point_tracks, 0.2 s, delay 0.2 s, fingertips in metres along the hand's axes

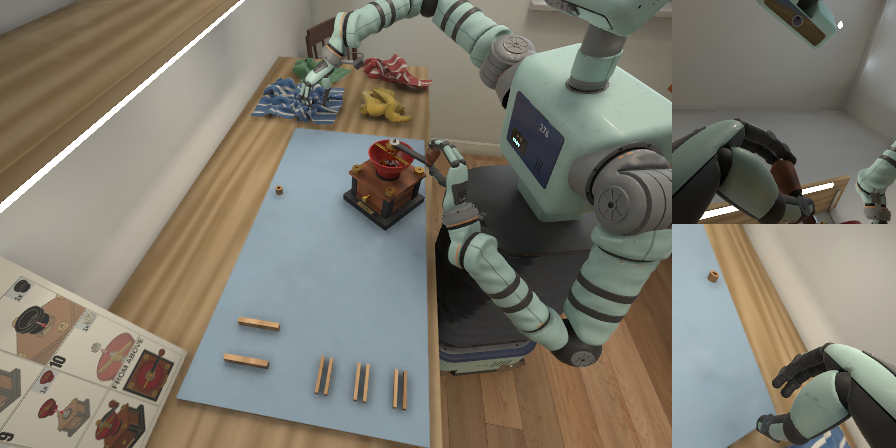R -54 -346 936, 0 66 75, -94 26 -23, 29, tips 13 19 105, 20 60 105, 6 60 105. L 194 -137 648, -43 -69 59, 0 65 76, 35, tips 13 -13 104, 20 -58 105, 5 -63 106. Camera 594, 0 -66 -76
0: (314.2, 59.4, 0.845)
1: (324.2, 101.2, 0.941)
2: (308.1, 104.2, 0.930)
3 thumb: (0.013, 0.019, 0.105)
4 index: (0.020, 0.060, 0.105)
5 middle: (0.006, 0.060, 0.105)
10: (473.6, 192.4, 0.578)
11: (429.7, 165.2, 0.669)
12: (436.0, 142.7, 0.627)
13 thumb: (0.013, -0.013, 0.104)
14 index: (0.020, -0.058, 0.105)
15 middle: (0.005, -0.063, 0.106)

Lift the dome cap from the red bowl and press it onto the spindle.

0: (314.3, 59.4, 0.845)
1: (324.3, 101.2, 0.941)
2: (308.1, 104.2, 0.930)
5 middle: (0.006, 0.059, 0.105)
10: (470.6, 188.8, 0.567)
11: (428.9, 161.3, 0.659)
12: (432.5, 144.1, 0.630)
13 thumb: (0.013, -0.027, 0.102)
14 index: (0.019, -0.054, 0.104)
15 middle: (0.005, -0.056, 0.104)
